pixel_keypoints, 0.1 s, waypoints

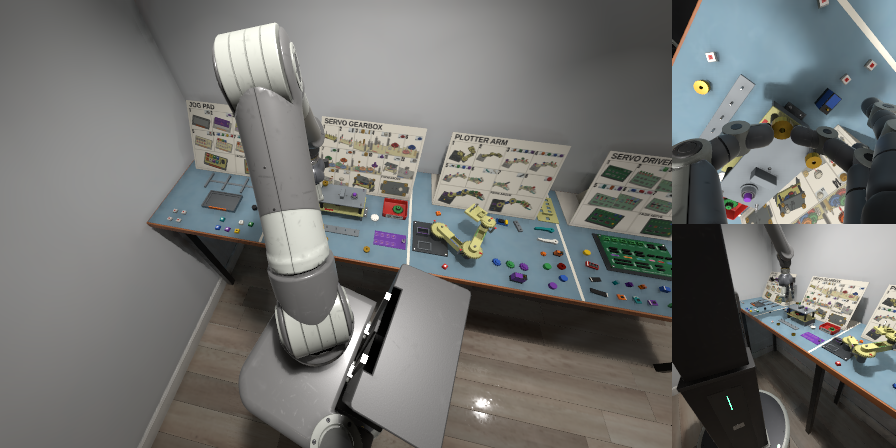R -90 -120 977, -3 52 86, -41 -79 46, 17, tips 0 -23 158, 30 94 176, 0 17 161, -30 98 175. Base. Head -64 56. Camera 873, 0 -56 -83

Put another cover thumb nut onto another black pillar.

R481420504483455507481449500t500504498i500500500m500495497r500498501 B500500500 E501500
